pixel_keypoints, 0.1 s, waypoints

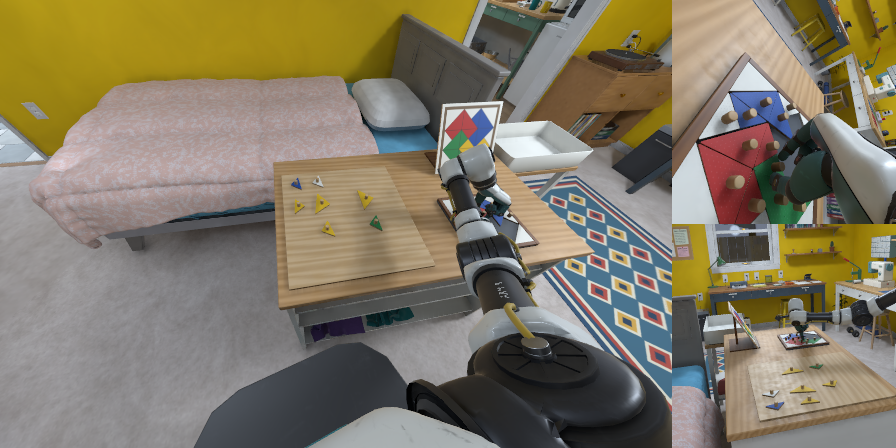R 485 -25 744, -3 81 59, 100 1 4, 9, tips 15 30 124, 15 64 126, 6 44 73, -10 41 65, -22 39 58. Base. Camera 579, 4 -62 -79

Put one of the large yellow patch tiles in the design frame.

R661436493640485493650485494t500500500i500500499m500500501r500500500l500500500 B500500500
